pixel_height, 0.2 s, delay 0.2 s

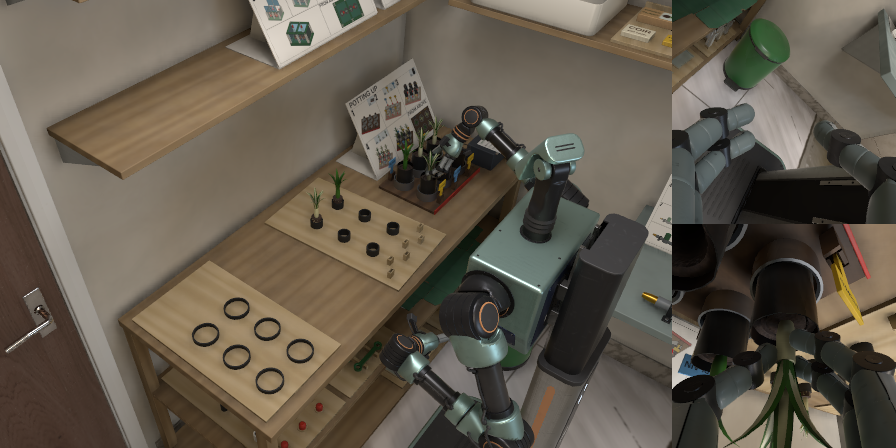R 321 1291 1704, -53 84 -11, 27 4 -96, 7, tips 0 -13 145, 12 12 147, -12 10 147. L 290 1395 1086, 59 53 61, 77 -60 -21, 44, tips 0 31 145, 12 -30 147, -12 -30 147. Base. Camera 1409, 0 67 74, 100 0 0

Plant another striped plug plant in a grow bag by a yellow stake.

R430170118500500500516t500492500i500509500m500510500 L439336014500500500501t500500500i500499500m500499500 B500500500
